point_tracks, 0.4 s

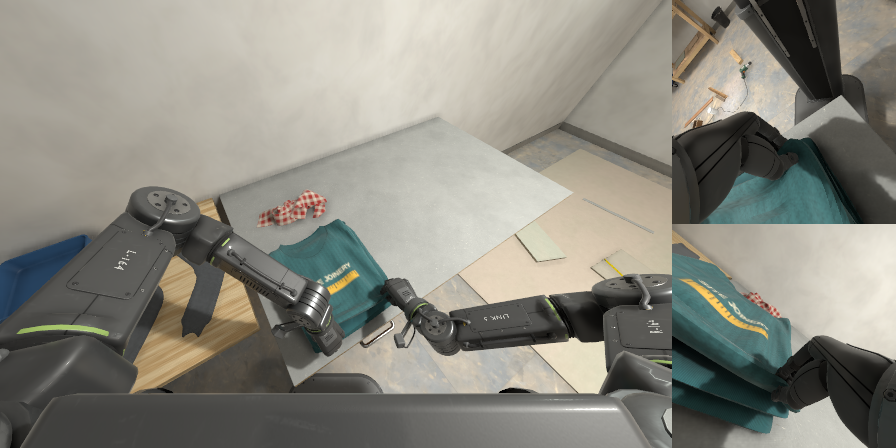R 142 201 654, -20 32 93, -34 -91 24, 3, tips 9 26 105, 18 41 105, 2 43 107, -11 40 103, -24 40 92. L -39 295 582, -21 32 92, -61 -78 14, 0, tips 19 -36 103, 18 -51 107, 3 -46 105, -11 -41 103, -23 -41 92. Base. Head 0 52. Camera 1500, 0 -61 -79
0: (403.4, 290.1, 0.543)
1: (385.1, 295.6, 0.651)
2: (382.0, 287.8, 0.657)
3: (0.009, 0.026, 0.105)
4: (0.018, 0.041, 0.105)
5: (0.002, 0.043, 0.107)
6: (-0.011, 0.040, 0.103)
7: (-0.024, 0.040, 0.092)
10: (328.2, 344.8, 0.471)
11: (317.7, 333.3, 0.583)
12: (322.3, 339.8, 0.581)
13: (0.019, -0.036, 0.103)
14: (0.018, -0.051, 0.107)
15: (0.003, -0.046, 0.105)
16: (-0.011, -0.041, 0.103)
17: (-0.023, -0.041, 0.092)
base: (0.000, 0.000, 0.000)
head: (0.000, 0.906)

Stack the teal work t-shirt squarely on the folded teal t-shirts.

0: (403.6, 290.7, 0.544)
1: (388.4, 304.0, 0.646)
2: (379.4, 281.5, 0.663)
3: (0.012, 0.004, 0.105)
4: (0.018, 0.070, 0.107)
5: (0.003, 0.071, 0.106)
6: (-0.012, 0.072, 0.104)
7: (-0.025, 0.073, 0.092)
10: (328.3, 344.7, 0.472)
11: (312.3, 325.5, 0.587)
12: (328.1, 347.9, 0.578)
13: (0.013, -0.005, 0.104)
14: (0.017, -0.073, 0.105)
15: (0.003, -0.073, 0.105)
16: (-0.012, -0.072, 0.103)
17: (-0.023, -0.072, 0.093)
